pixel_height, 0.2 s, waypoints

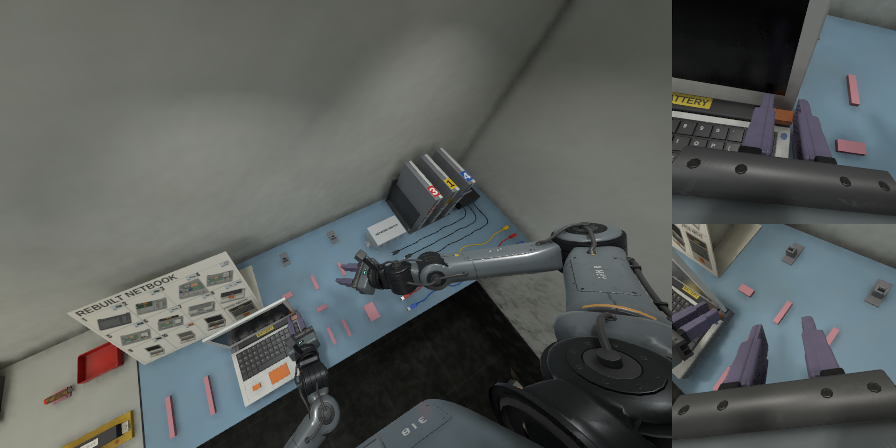R 24 716 189, -69 69 22, 35 5 94, 38. L -143 839 67, -40 51 76, 89 0 46, 23. Base. Camera 901, 0 89 46, 100 0 0

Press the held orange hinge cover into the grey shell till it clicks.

R373263152500535493500 L294318061500500500477 B500500500
